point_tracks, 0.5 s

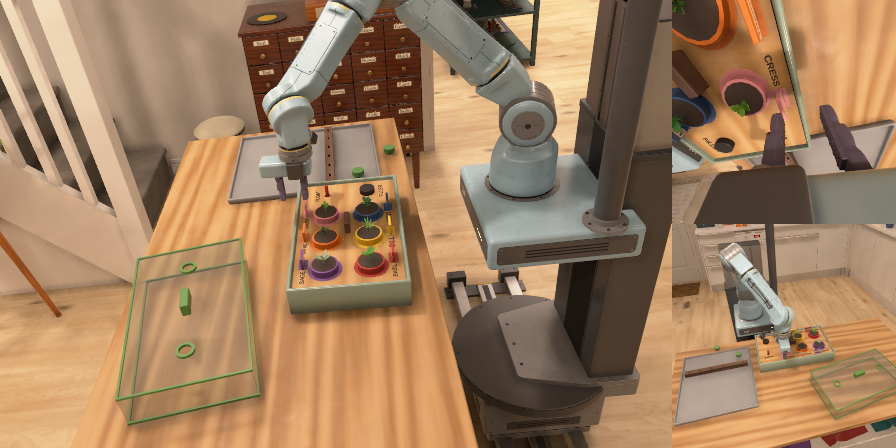R -71 -65 1253, 11 81 57, -99 5 12, 36. Base. Camera 760, -11 -81 -57
0: (292.8, 142.1, 1.184)
1: (314.5, 191.7, 1.249)
2: (288.4, 193.3, 1.256)
base: (0.000, 0.000, 0.000)

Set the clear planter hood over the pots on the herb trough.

0: (275.0, 142.7, 1.179)
1: (300.6, 197.5, 1.229)
2: (264.8, 191.2, 1.262)
